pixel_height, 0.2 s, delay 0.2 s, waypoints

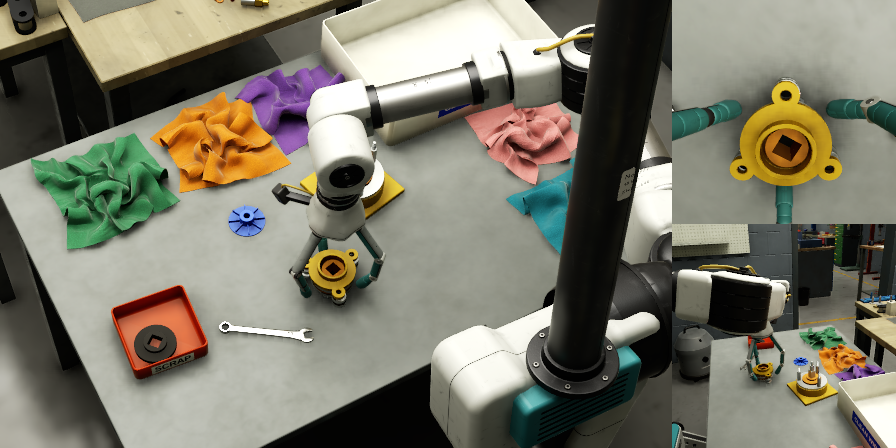R 73 1444 911, 0 100 0, 73 0 69, 81, tips 0 -47 200, 41 23 199, -41 24 200. Base. Camera 1468, 5 82 57, 100 -6 0

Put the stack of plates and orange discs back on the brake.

R329277012500500500501t500500500i500500500m500500500 B500500500
